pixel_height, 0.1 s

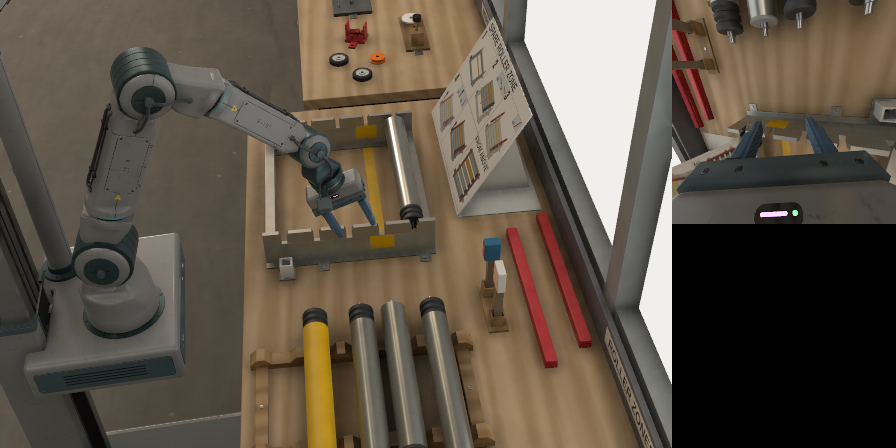R -45 1231 1403, 35 94 3, -93 35 -6, 62. Base. Camera 1367, -4 66 75, 100 7 0

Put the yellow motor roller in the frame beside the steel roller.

R345244135499500501500 B500500500
